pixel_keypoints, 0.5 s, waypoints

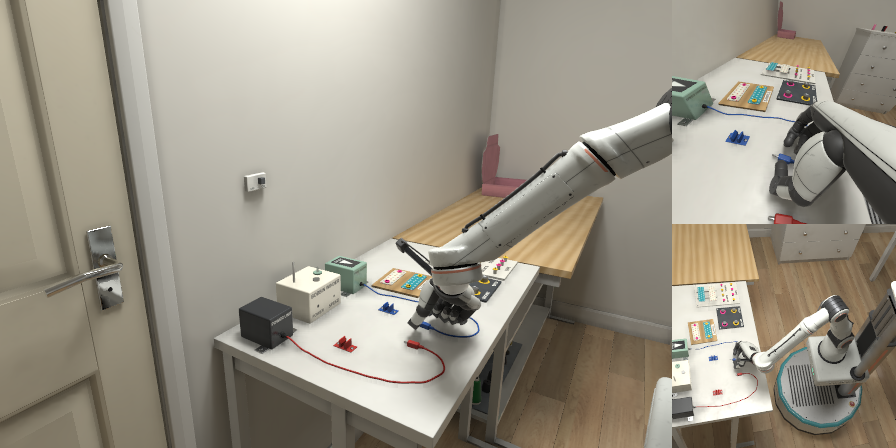R 207 228 1009, -33 77 55, 68 -22 70, 16, tips 24 40 155, 25 93 156, 9 62 105, -14 57 94, -30 55 85. Base. Camera 528, -2 -96 -28

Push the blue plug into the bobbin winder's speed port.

R612595502583652498593642504t500500500i500500500m500500500r499500500l501500500
